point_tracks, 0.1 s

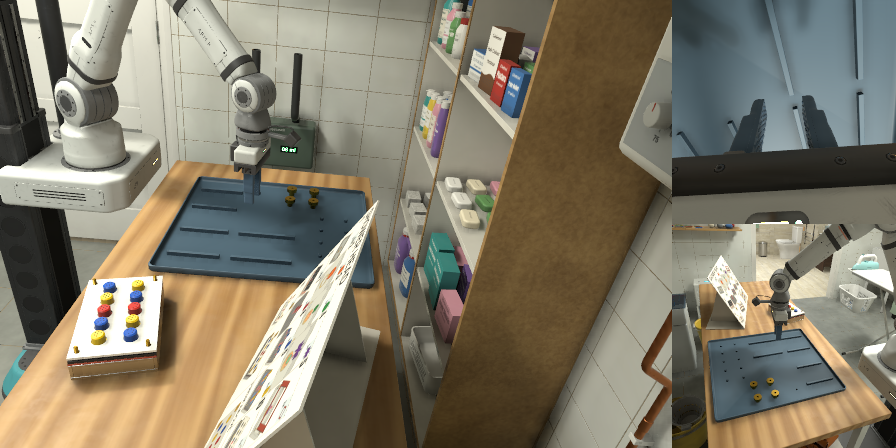R -185 -66 1085, -10 86 49, -16 48 -86, 34. Base. Camera 614, 10 -86 -50
0: (252.2, 141.7, 1.026)
1: (254.9, 187.9, 1.108)
2: (247.5, 198.3, 1.062)
base: (0.000, 0.000, 0.000)

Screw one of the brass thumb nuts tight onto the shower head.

0: (266.2, 138.0, 1.074)
1: (266.0, 182.4, 1.157)
2: (263.3, 192.6, 1.110)
